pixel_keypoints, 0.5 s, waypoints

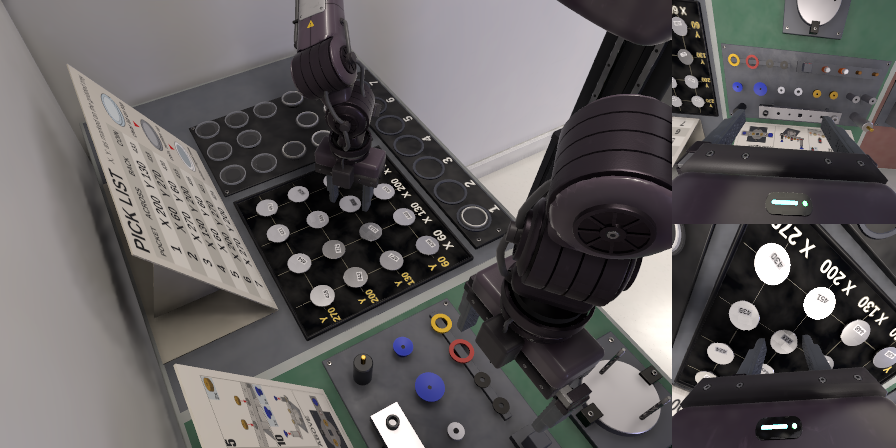R 26 -46 945, 2 62 79, 93 27 -24, 52. L 171 146 525, 2 62 79, 47 69 -55, 110. Base. Camera 742, -2 -62 -79

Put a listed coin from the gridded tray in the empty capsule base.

R513393504500457501527469506 L700626500710797500627637500 B500500500
